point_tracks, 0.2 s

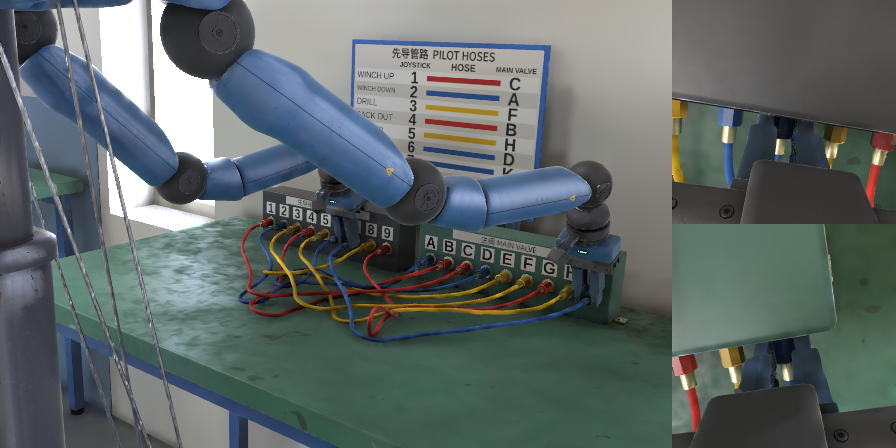R 442 126 1308, 17 85 49, 78 18 -59, 17. L 28 33 1622, 18 86 48, 79 17 -59, 16. Base. Camera 495, 2 -97 -25
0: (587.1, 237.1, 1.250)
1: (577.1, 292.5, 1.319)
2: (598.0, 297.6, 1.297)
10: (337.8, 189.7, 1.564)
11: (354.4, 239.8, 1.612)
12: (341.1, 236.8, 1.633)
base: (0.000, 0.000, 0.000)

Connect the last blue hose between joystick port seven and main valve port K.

0: (591.7, 235.9, 1.266)
1: (587.3, 291.2, 1.332)
2: (598.5, 293.8, 1.320)
10: (340.3, 186.1, 1.570)
11: (354.4, 235.1, 1.622)
12: (347.0, 233.5, 1.634)
